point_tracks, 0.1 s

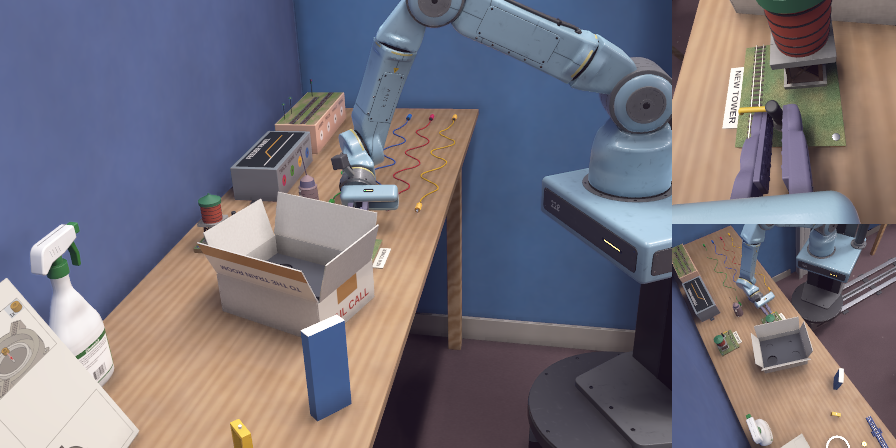R 32 8 1367, -9 81 -57, -99 1 17, 9. Base. Camera 642, -8 -90 -44
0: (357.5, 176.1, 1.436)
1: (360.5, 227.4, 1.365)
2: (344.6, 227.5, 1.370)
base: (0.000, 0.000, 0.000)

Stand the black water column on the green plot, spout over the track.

0: (357.6, 178.0, 1.438)
1: (359.9, 229.4, 1.367)
2: (345.6, 229.5, 1.371)
